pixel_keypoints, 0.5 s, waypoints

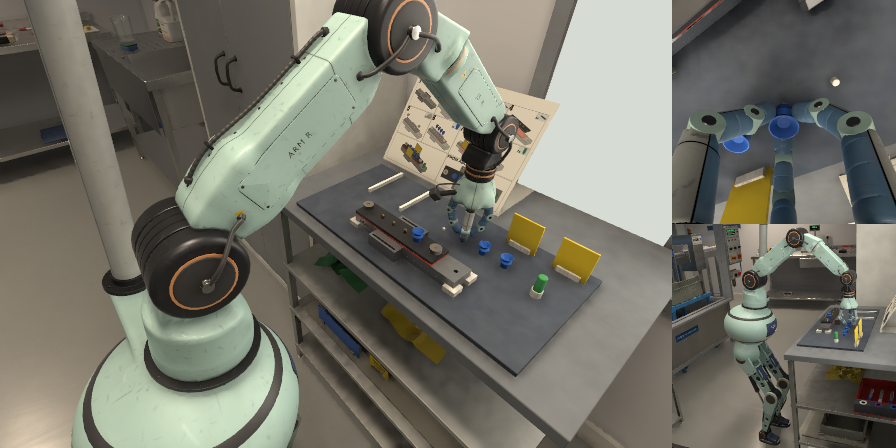R 300 17 867, 2 78 62, 36 -58 73, 18, tips 0 -17 146, 15 8 146, -16 9 146. Base. Camera 597, -2 -79 -62

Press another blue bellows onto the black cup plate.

R627415457616490466617480455t500519490i475485482m525485483 B500500500
